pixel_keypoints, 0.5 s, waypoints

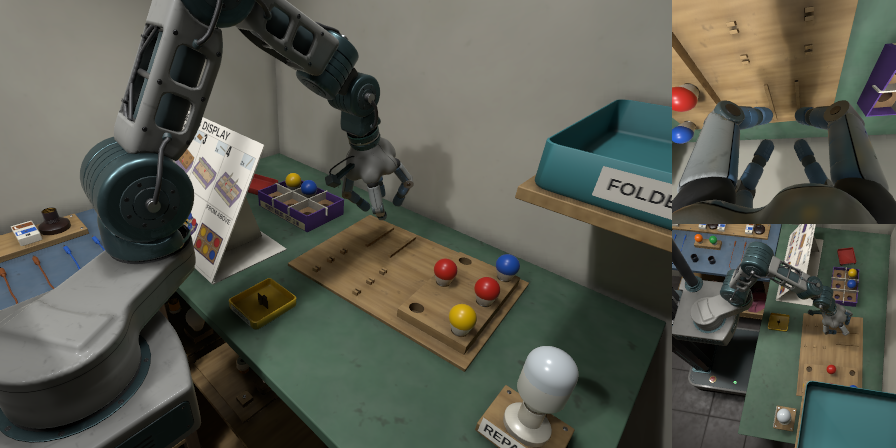R 97 -47 863, 26 68 69, 4 -72 69, 48, tips 0 -33 158, 33 0 157, 0 34 158, -34 0 157. Base. Camera 533, 3 -86 -51

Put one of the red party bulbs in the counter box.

R601454349610542362607506363t500500500i500500500m500500500r500500500 B500500500
